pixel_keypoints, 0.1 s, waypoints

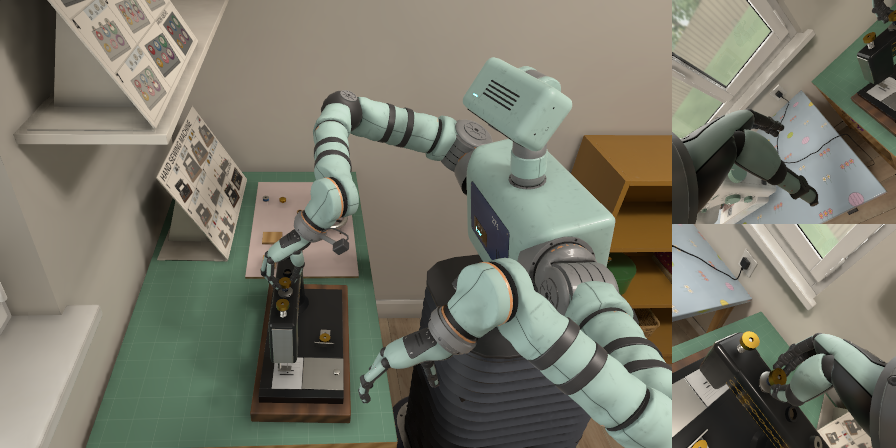R -99 112 1043, -2 81 59, -98 9 -15, 16, tips 8 25 104, 20 52 105, 5 53 104. L 89 225 752, -3 80 59, 98 -9 16, 81, tips 13 10 103, 18 -89 104, 3 -90 105. Base. Camera 966, 3 -81 -59

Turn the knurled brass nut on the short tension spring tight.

R446510500453584497442582503t509507499i499498499m500498499 L572650500597732500528747500 B500500500
